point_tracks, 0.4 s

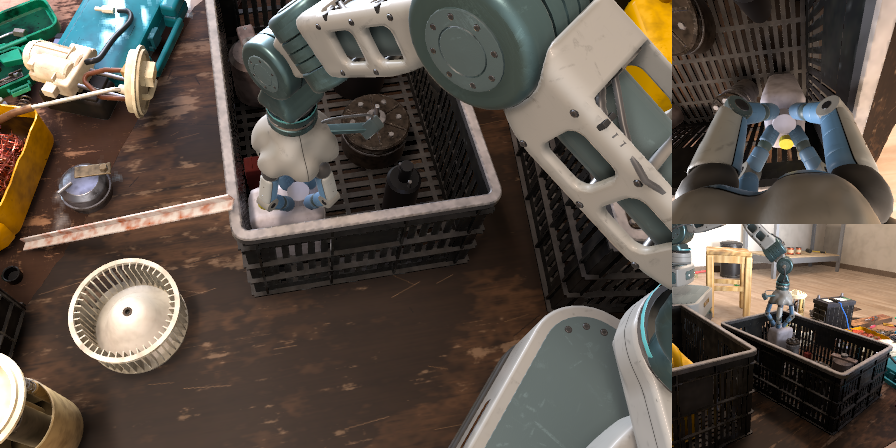R -53 -48 853, -1 49 87, -65 66 -37, 26, tips 0 -22 157, 22 0 157, 0 23 157, -22 0 157. Camera 922, 2 -46 -89
0: (293.3, 137.3, 0.748)
1: (308.6, 179.1, 0.861)
2: (286.6, 199.7, 0.844)
3: (0.000, -0.022, 0.157)
4: (0.022, 0.000, 0.157)
5: (0.000, 0.023, 0.157)
6: (-0.022, 0.000, 0.157)

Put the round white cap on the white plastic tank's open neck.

0: (288.9, 138.8, 0.757)
1: (300.6, 181.0, 0.869)
2: (285.3, 194.6, 0.858)
3: (0.000, -0.001, 0.146)
4: (-0.011, 0.001, 0.135)
5: (0.000, -0.011, 0.135)
6: (0.010, 0.001, 0.137)
